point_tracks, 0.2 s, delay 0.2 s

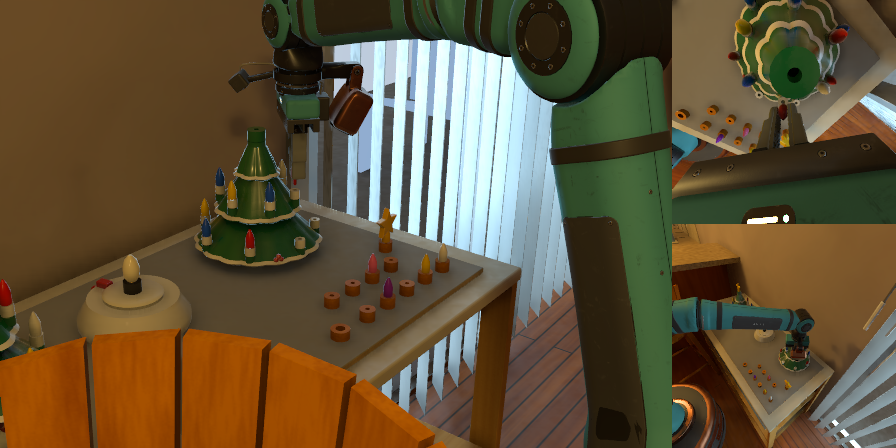R -58 -83 1363, -2 92 40, -20 -39 90, 12. Camera 613, 2 -92 -40
0: (296.6, 89.5, 1.315)
1: (298.1, 171.2, 1.349)
2: (294.8, 164.0, 1.377)

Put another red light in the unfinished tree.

0: (295.8, 94.4, 1.316)
1: (297.2, 175.4, 1.351)
2: (294.2, 168.9, 1.377)
